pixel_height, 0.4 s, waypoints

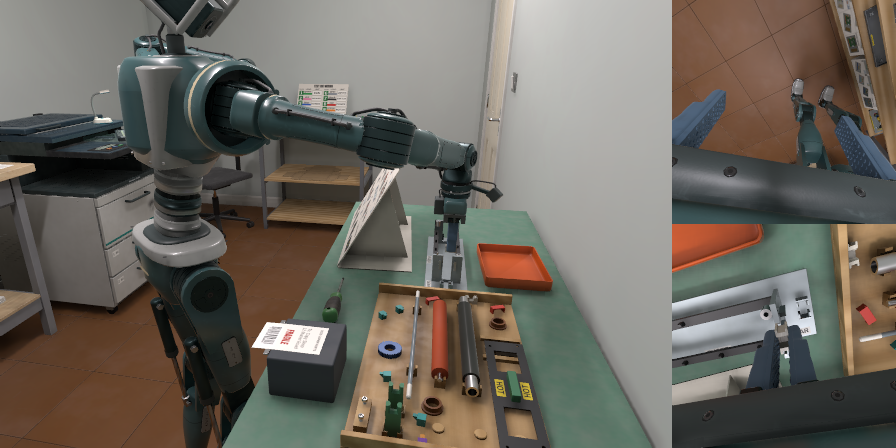R 266 428 995, 0 100 0, -22 0 -97, 11. L -287 263 1549, 0 100 0, 62 0 -78, 110. Base. Camera 532, 0 35 94, 100 1 0

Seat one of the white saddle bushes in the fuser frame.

R450247097501500499489 B500500500
